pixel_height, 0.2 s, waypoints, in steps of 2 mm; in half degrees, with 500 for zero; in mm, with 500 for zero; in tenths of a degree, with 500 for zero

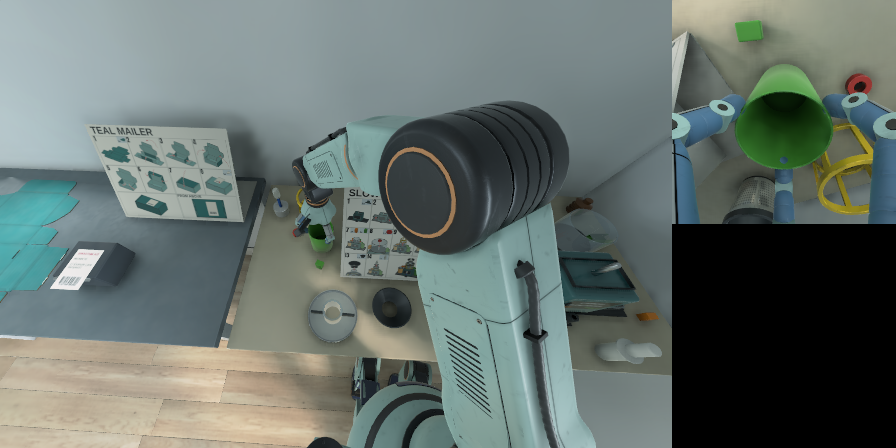R -48 600 358, 0 100 0, -51 0 86, 72, tips 0 -44 146, 38 22 146, -38 22 146. Base. Camera 1462, 0 85 53, 100 0 0

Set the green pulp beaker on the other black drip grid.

R319226440500500500485t500510498i487492497m513493497 B500500500
